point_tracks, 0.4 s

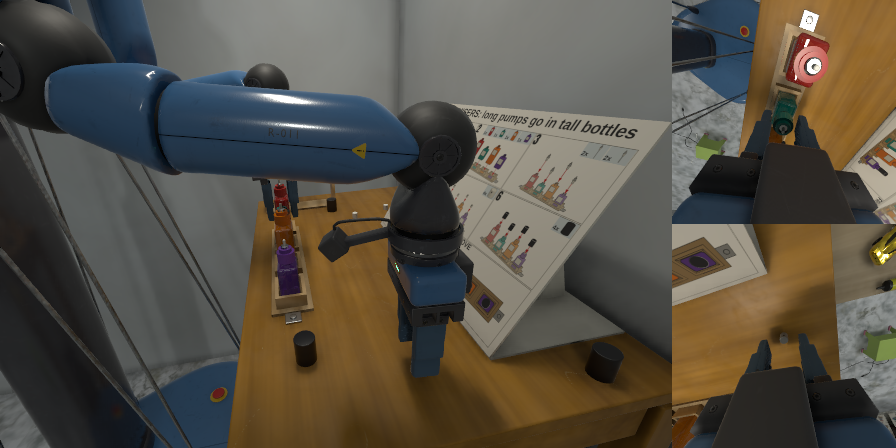R 92 139 363, 6 91 40, 8 39 -91, 41. L -105 -25 629, 5 92 40, 96 -16 24, 35. Base. Camera 315, -5 -92 -40
0: (421.9, 252.7, 0.315)
1: (408.6, 327.1, 0.391)
2: (425.8, 367.4, 0.335)
10: (273.7, 148.7, 0.582)
11: (295.4, 208.2, 0.636)
12: (267.3, 212.4, 0.623)
base: (0.000, 0.000, 0.000)

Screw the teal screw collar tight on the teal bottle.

0: (421.9, 252.7, 0.315)
1: (408.6, 327.1, 0.391)
2: (425.9, 367.4, 0.335)
10: (272.7, 148.7, 0.581)
11: (290.9, 205.8, 0.649)
12: (270.5, 214.9, 0.609)
